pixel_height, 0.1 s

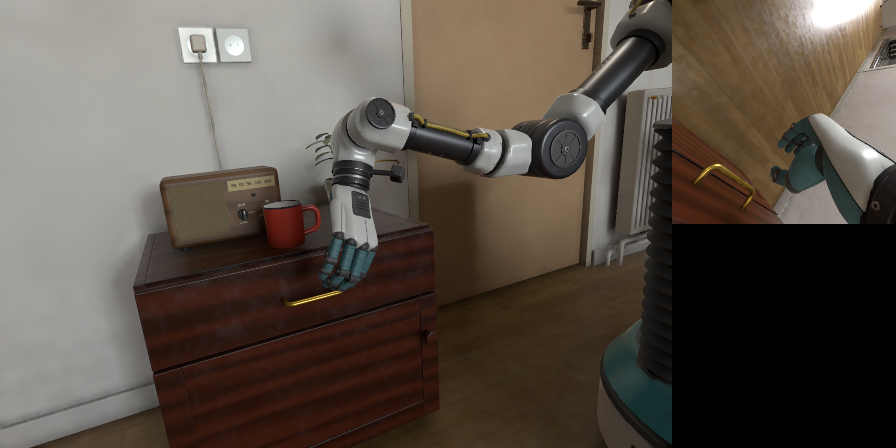R -21 218 562, -53 84 15, 37 38 -84, 29, tips 15 25 124, 21 69 125, 4 69 125, -12 70 121, -28 72 109. Camera 337, -2 24 97, 100 9 0

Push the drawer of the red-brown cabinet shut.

done
